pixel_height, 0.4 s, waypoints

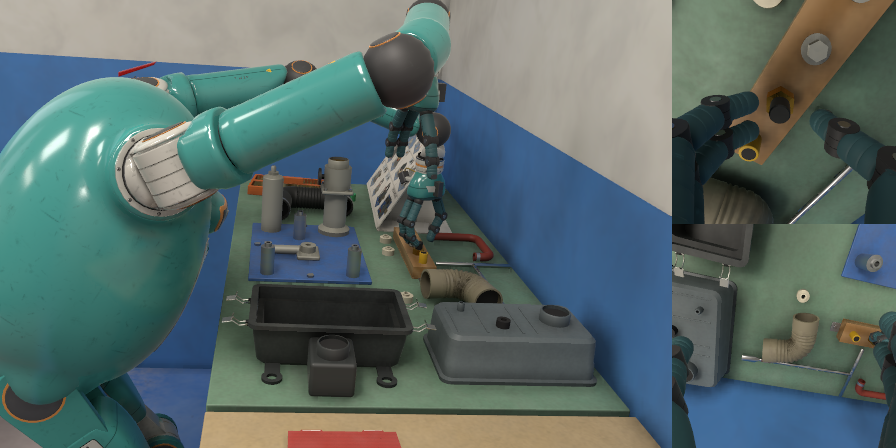R 154 279 1205, 0 100 0, -34 0 94, 126, tips 0 -75 146, 12 74 147, -12 74 147. L 222 505 1445, 1 100 0, 82 0 58, 36, tips 0 27 146, 12 -26 147, -12 -26 147. Base. Camera 572, 2 32 95, 100 -7 0

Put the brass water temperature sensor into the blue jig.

R412158294 L419246043500500500501t500500500i500500500m500500500 B500500500
